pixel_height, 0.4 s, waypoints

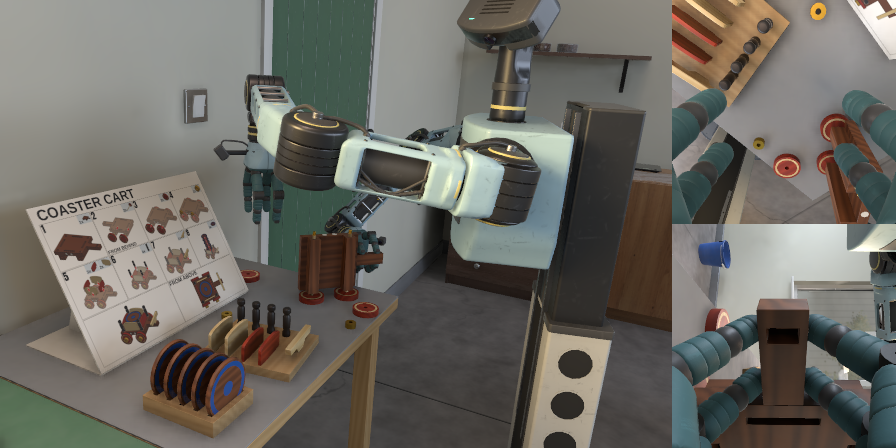R 100 449 1247, 29 1 -96, 1 -100 0, 19, tips 18 -18 130, 19 17 130, -19 17 130, -19 -18 130. L -127 291 1043, 0 100 -3, -33 2 94, 65, tips 19 41 131, 19 -41 131, -19 -41 131, -19 41 131. Base. Camera 533, 2 28 96, 100 -5 0

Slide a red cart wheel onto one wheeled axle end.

R367260075500500501485t499525488i501462475m499462475r499539475 L261210242500500500501t500500500i500500500m500500500r500500500 B500500500
